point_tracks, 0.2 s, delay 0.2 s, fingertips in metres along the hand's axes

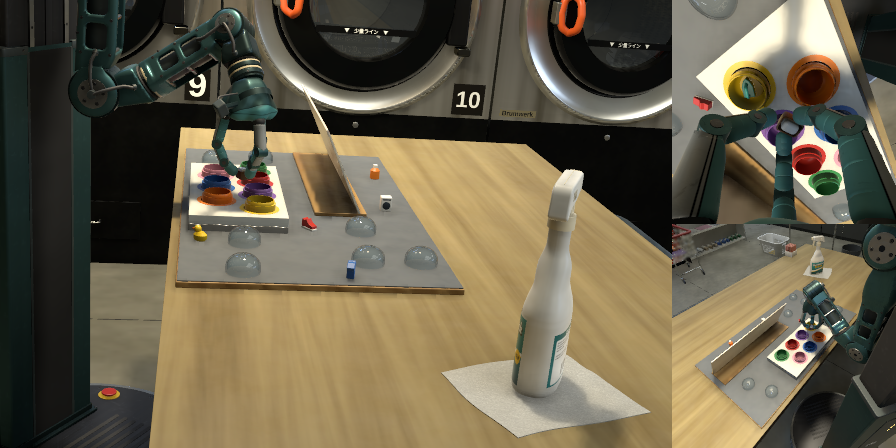R -161 -99 1750, -8 95 30, -56 -29 78, 21, tips 0 -18 151, 17 10 152, -17 10 152. Base. Camera 560, 8 -95 -31
0: (247.6, 100.1, 1.713)
1: (249.5, 170.1, 1.734)
2: (238.2, 164.3, 1.765)
3 thumb: (0.000, -0.018, 0.151)
4 index: (0.017, 0.010, 0.152)
5 middle: (-0.017, 0.010, 0.152)
base: (0.000, 0.000, 0.000)

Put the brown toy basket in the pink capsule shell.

0: (232.4, 89.9, 1.800)
1: (236.3, 156.1, 1.826)
2: (221.9, 151.8, 1.848)
3 thumb: (0.000, -0.018, 0.152)
4 index: (0.015, 0.008, 0.151)
5 middle: (-0.014, 0.008, 0.152)
base: (0.000, 0.000, 0.001)
